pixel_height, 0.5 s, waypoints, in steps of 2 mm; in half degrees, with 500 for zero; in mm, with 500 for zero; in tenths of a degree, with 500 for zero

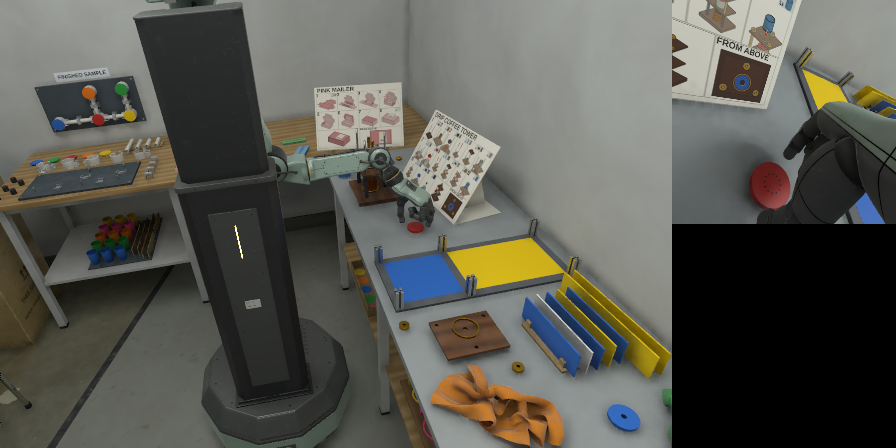R 214 846 1301, -1 100 0, 93 1 -37, 47, tips 19 11 149, 19 101 150, 8 52 90, -13 48 80. Base. Camera 885, -4 54 84, 100 7 0

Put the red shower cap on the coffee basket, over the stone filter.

R415220019500500500501t500500500i500500500m500500499r500500500 B500500500
